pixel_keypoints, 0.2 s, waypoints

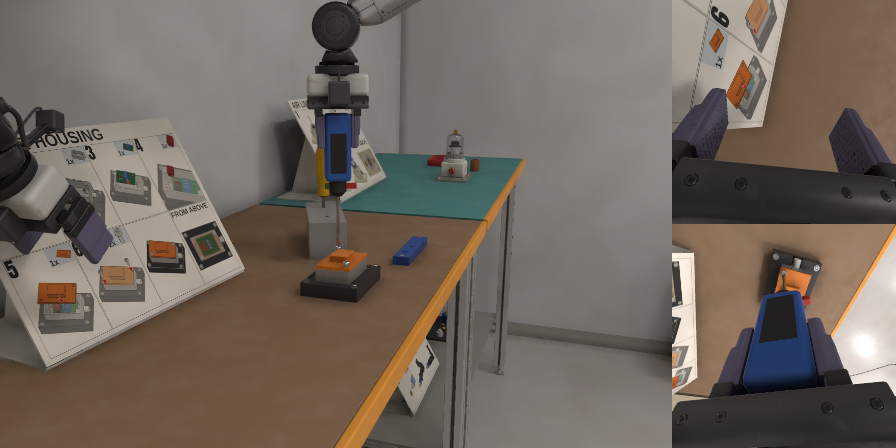R 2 -136 1031, 1 97 24, 100 -3 7, 42. L -316 19 739, 24 63 74, 92 9 -37, 94. Base. Camera 347, -1 -97 -24

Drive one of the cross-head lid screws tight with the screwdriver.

R500260500485374501516374500 L162415500 B500500500
